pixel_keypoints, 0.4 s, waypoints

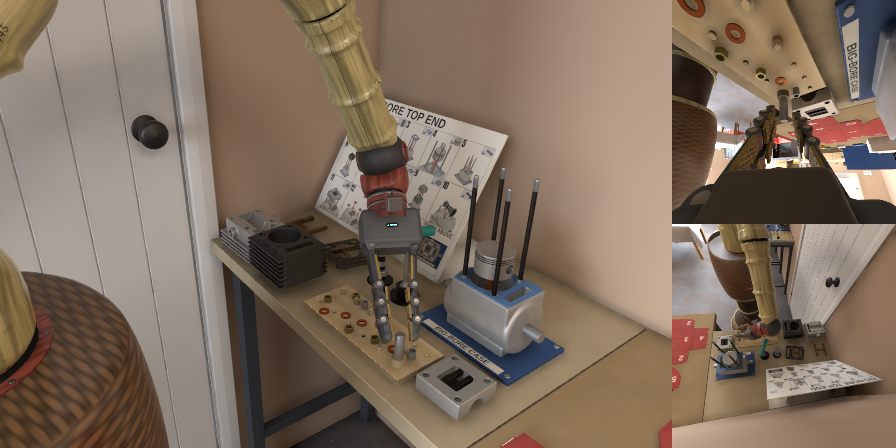R 93 152 814, 6 94 -32, 100 -4 8, 27. Base. Camera 562, 0 -90 -44

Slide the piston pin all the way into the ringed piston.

R553544504552661505571659504
